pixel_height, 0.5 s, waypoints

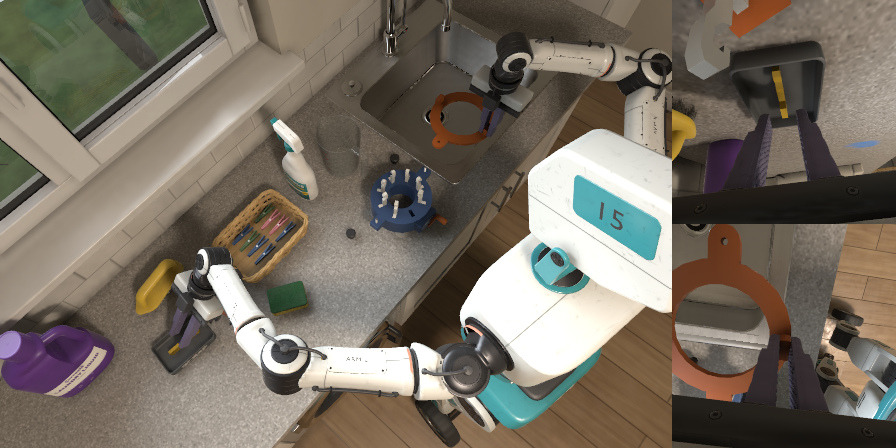R 300 1028 722, 0 100 0, 74 0 -68, 11. L -466 1155 246, -50 73 -47, 68 0 -73, 29. Base. Camera 1211, -7 91 42, 100 8 0

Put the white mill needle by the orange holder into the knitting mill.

R487128183500500500489 L175332087503498497501 B500500500
